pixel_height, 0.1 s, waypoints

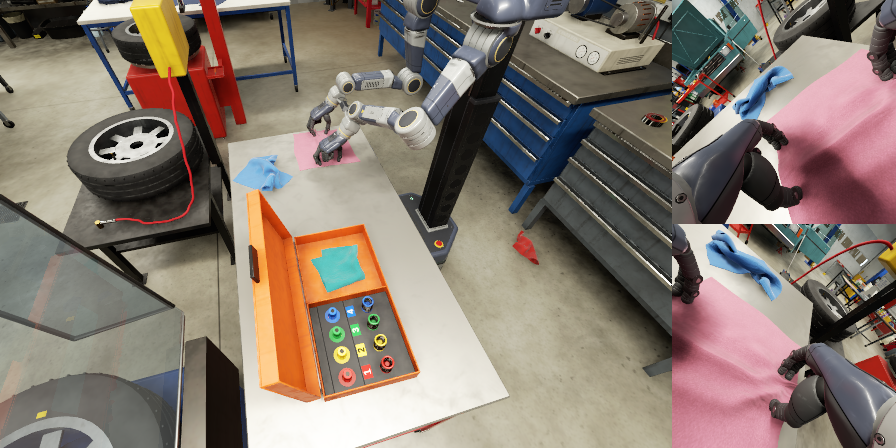R -80 802 1197, -2 100 0, -98 -2 -21, 37, tips 15 21 124, 23 74 125, 6 73 125, -10 41 61, -22 40 55. L -37 802 998, -1 100 0, 98 1 21, 63, tips 15 -7 124, 24 -86 125, 7 -85 125, -10 -40 66, -22 -40 59. Base. Camera 817, -1 77 63, 100 1 0

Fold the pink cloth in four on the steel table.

R319132011500500502501t500497500i500500500m500501499r500500500l501500501 L328160012499500500494t501491501i500503500m500503501r500500500l501501500 B500500500
